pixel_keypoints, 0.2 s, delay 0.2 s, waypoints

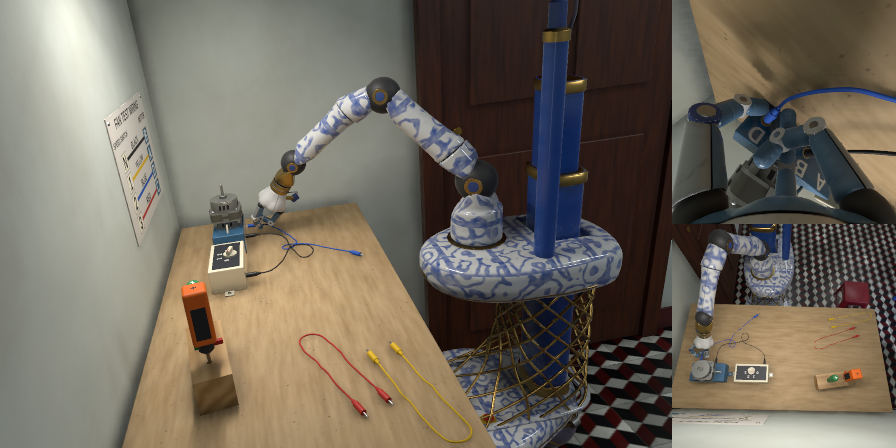R -244 7 1685, -48 74 48, 18 61 -77, 20, tips 0 -28 138, -18 -10 95, 7 2 136. Base. Camera 664, -10 -92 -39

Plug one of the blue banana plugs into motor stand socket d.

R438458500422499495422505505t500519501i500500501m495499503 B500500500
